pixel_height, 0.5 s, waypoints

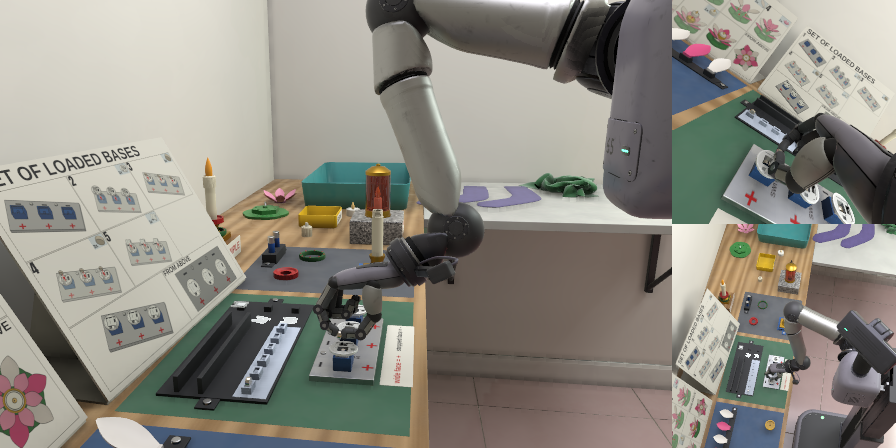R -2 307 621, -32 92 -22, -93 -27 25, 0, tips 15 30 90, 16 45 92, 6 37 54, -8 35 49. Base. Camera 353, 0 25 97, 100 1 0

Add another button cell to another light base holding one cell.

R335341041500500500501t501503498i501497498m500500500r500500501 B500500500
